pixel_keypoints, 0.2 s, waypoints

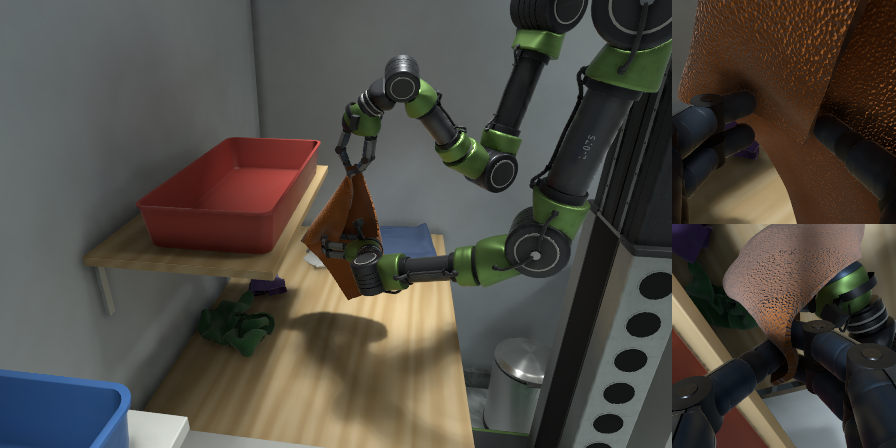R 38 -128 1059, -17 88 44, 86 35 -36, 0, tips 0 -4 145, 12 2 146, -12 2 146. L -3 40 1183, -60 -21 77, 80 -26 55, 35, tips 0 26 145, 12 -25 147, -12 -25 147. Base. Camera 806, 0 -90 -43

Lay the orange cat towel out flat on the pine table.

R525342500509414501520420498t500531478i500476485m500474484 L527539499503519495492524504t500489500i500513500m500510500 B500500500
